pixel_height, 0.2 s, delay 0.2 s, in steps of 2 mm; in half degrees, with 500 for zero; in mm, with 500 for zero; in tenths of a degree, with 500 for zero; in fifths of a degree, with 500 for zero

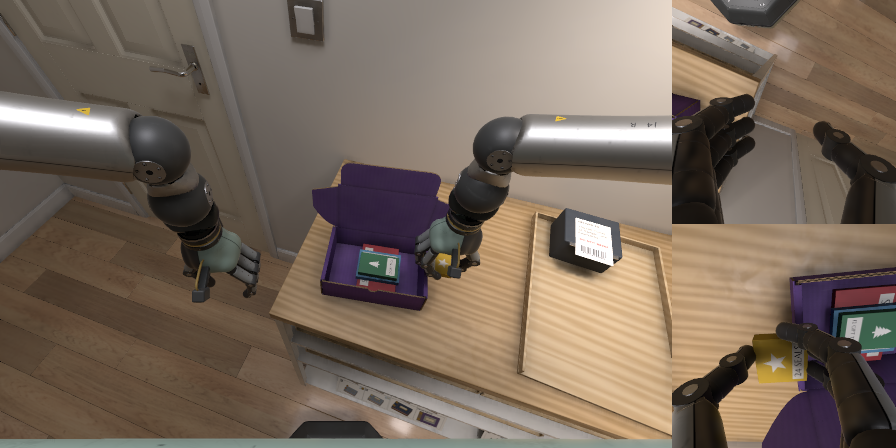R 216 599 344, -2 100 -1, -98 -2 19, 47, tips 0 -36 145, 23 2 144, 0 29 147, -23 28 147. L -201 554 285, 1 100 0, -100 1 0, 56, tips 0 38 145, 23 -36 147, 0 -36 147, -23 -36 147. Base. Head 0 53. Camera 1509, 0 80 60, 100 0 0

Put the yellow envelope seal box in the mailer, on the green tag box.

R392258455501499501485t500509498i500500500m500492499r500492498 L228279478500500500501t500500500i500500500m500500500r500501500 B500500500 E501500
